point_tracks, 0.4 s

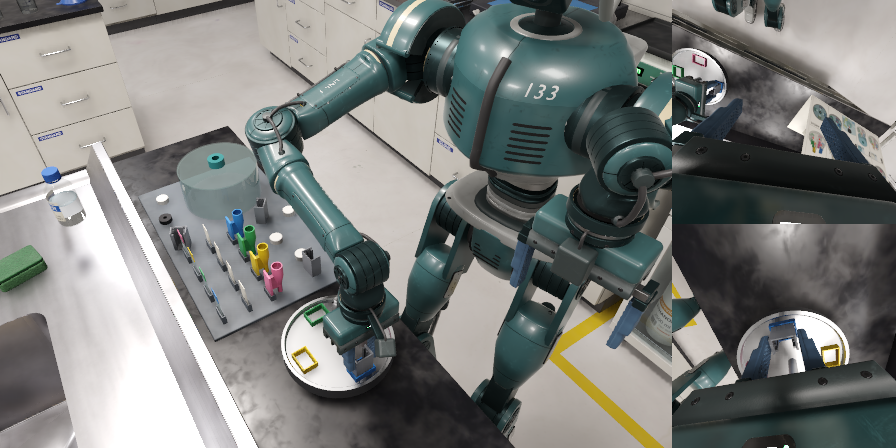R 41 215 847, 3 75 67, -83 39 -40, 37. L 261 91 590, 3 74 67, 68 48 -55, 110. Base. Camera 797, -3 -74 -67
0: (360.6, 307.7, 0.767)
1: (374.3, 346.1, 0.858)
2: (345.8, 363.2, 0.835)
10: (597.5, 225.6, 0.510)
11: (620.8, 337.4, 0.554)
12: (514.6, 272.8, 0.626)
base: (0.000, 0.000, 0.000)

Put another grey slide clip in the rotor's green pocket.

0: (360.7, 305.1, 0.763)
1: (377.0, 342.5, 0.856)
2: (343.1, 362.8, 0.829)
